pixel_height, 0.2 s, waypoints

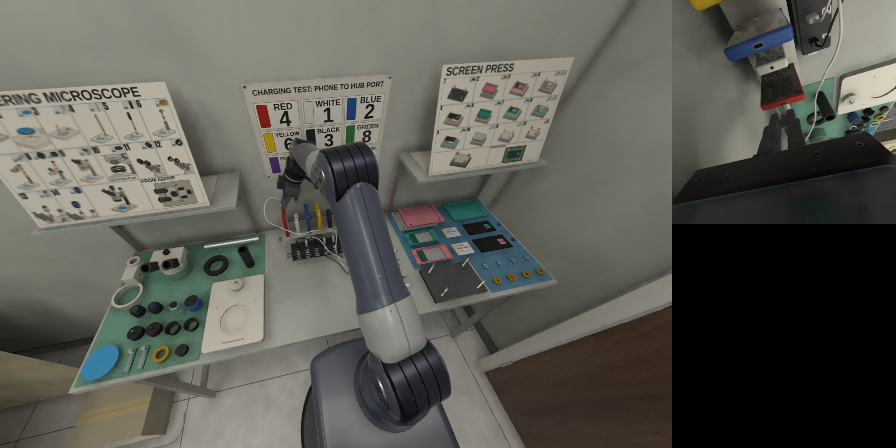R -191 565 602, -40 91 -8, 20 0 -98, 11. Base. Head -12 48. Camera 762, 0 74 67, 100 0 0

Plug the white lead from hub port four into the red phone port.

R284206184500500500489 B500499501 E500500
